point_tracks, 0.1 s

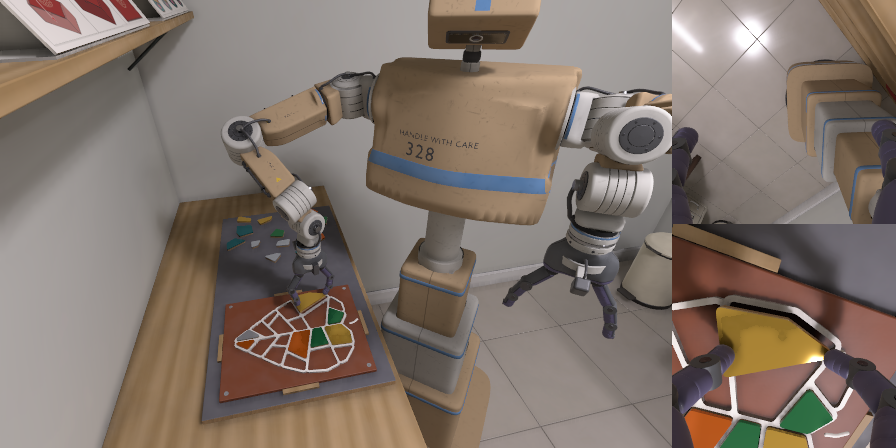R -63 193 982, 3 84 55, 88 -28 38, 67, tips 0 -46 146, 0 38 146. L 370 151 606, 3 84 55, -87 -25 42, 126, tips 0 75 146, 0 -74 147. Base. Camera 753, -3 -84 -55
0: (308.7, 259.4, 0.917)
1: (296.9, 299.8, 0.966)
2: (326.0, 288.5, 0.999)
3: (0.000, -0.046, 0.146)
4: (0.000, 0.038, 0.146)
10: (580.7, 257.3, 0.540)
11: (509.1, 298.9, 0.636)
12: (608.0, 329.6, 0.575)
13: (0.000, 0.075, 0.146)
14: (0.000, -0.074, 0.147)
base: (0.000, 0.000, 0.000)

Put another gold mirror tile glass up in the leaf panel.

0: (309.2, 259.9, 0.921)
1: (300.3, 299.3, 0.973)
2: (324.3, 289.8, 1.000)
3: (0.000, -0.037, 0.146)
4: (0.000, 0.024, 0.144)
10: (580.6, 257.2, 0.540)
11: (509.0, 298.9, 0.636)
12: (608.0, 329.6, 0.575)
